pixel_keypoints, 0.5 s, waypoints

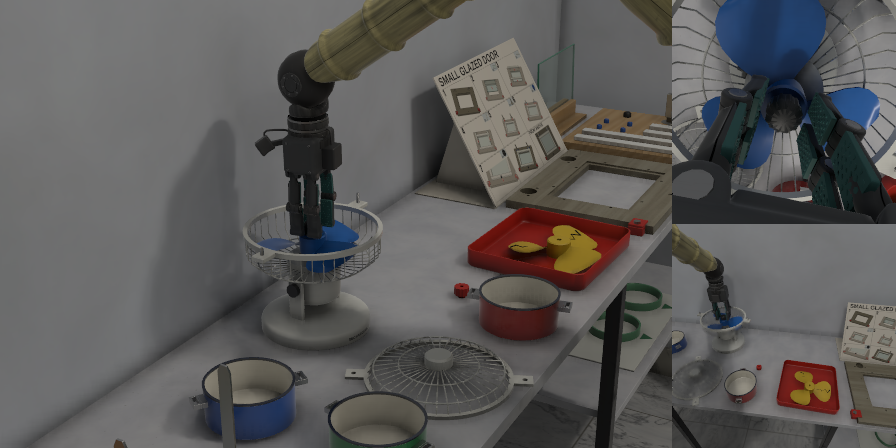R -38 -6 1684, 3 92 38, 40 -36 84, 38. Camera 822, -2 -92 -38

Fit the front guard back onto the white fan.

R471380498483496498468479498
